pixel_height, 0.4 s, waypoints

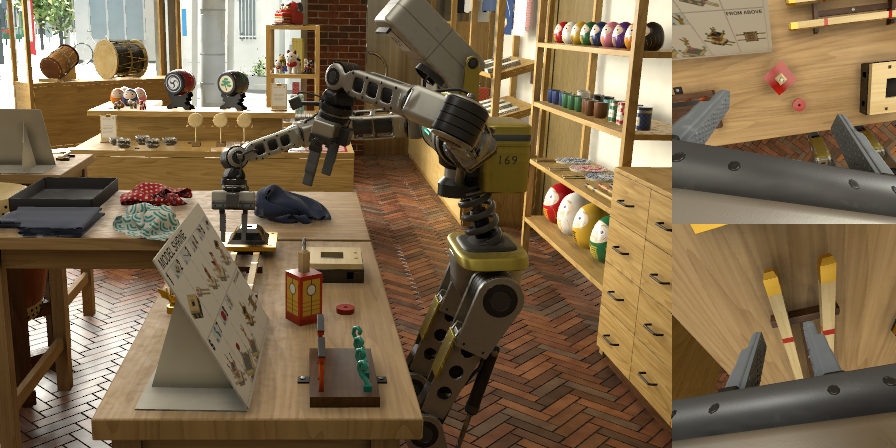R -260 554 2032, 1 97 -26, 100 0 4, 42. L -32 311 1655, -24 97 9, 31 -1 95, 110. Base. Camera 640, 0 24 97, 100 -2 0

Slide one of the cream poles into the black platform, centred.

R231257033500500500500 B500500500
